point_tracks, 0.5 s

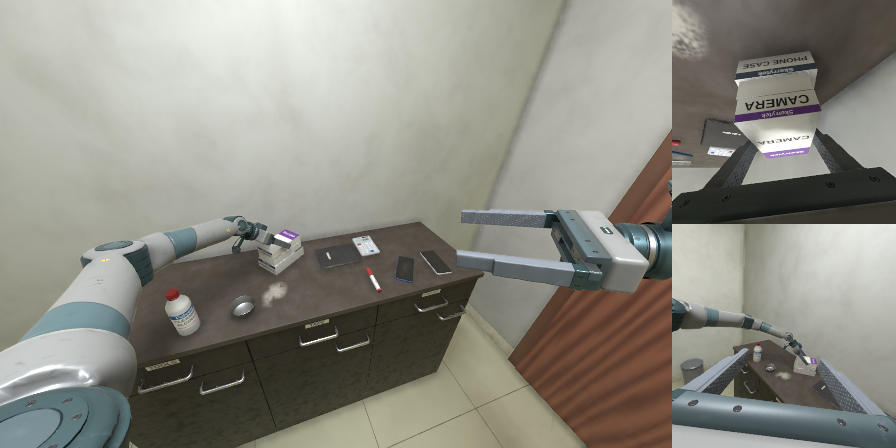R 217 19 371, -86 -7 50, 47 -46 75, 128. L -255 82 1014, 40 29 87, -83 -28 48, 93. Camera 695, 0 -86 -51
0: (566.2, 242.7, 0.311)
1: (464.2, 260.5, 0.315)
2: (467.6, 214.7, 0.426)
10: (260.3, 234.6, 0.910)
11: (270.0, 237.3, 1.041)
12: (287.8, 245.1, 0.987)

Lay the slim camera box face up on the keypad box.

10: (260.3, 234.6, 0.911)
11: (267.5, 236.2, 1.050)
12: (290.8, 246.4, 0.979)
